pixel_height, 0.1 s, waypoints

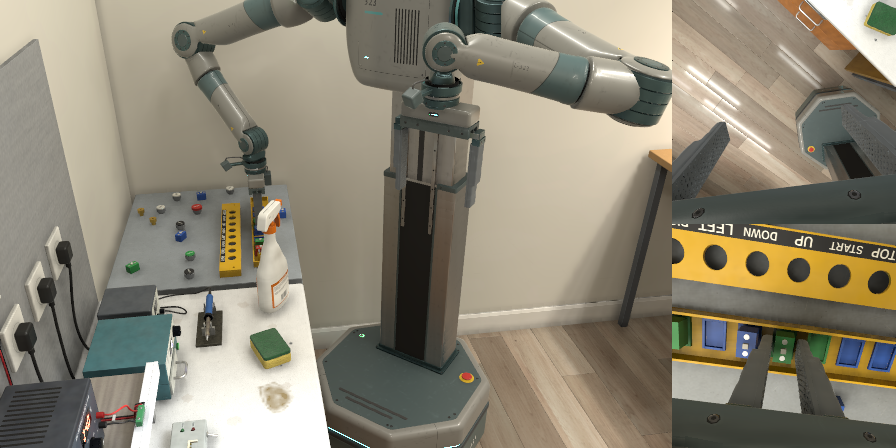R -244 920 1723, 0 100 0, -13 0 99, 27. L 175 505 1057, 0 100 0, -83 0 55, 128. Base. Camera 948, -1 48 88, 100 1 0

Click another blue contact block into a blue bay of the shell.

R252206077500499500500 L434190443500500500500 B500500500
